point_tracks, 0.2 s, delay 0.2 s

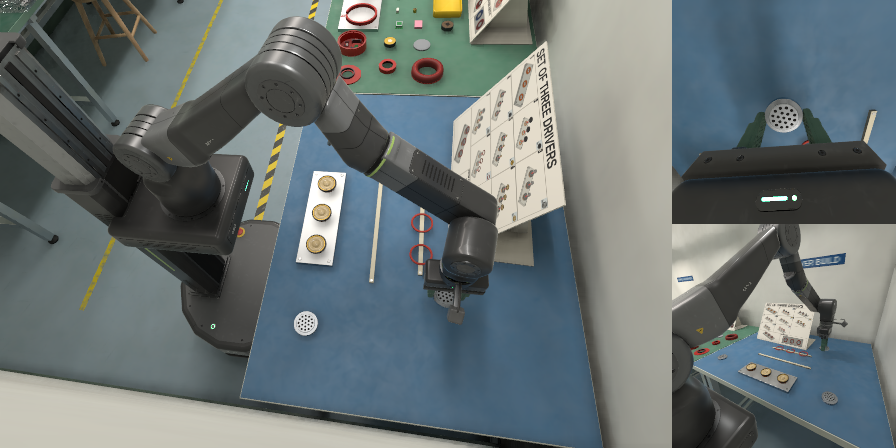R 232 145 791, 9 47 88, -99 -8 15, 53. Base. Camera 840, -9 -47 -88
0: (456.2, 271.4, 0.686)
1: (463.4, 293.7, 0.786)
2: (427.7, 290.1, 0.797)
base: (0.000, 0.000, 0.000)

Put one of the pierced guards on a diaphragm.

0: (408.6, 250.7, 0.705)
1: (420.2, 274.9, 0.806)
2: (388.2, 271.8, 0.816)
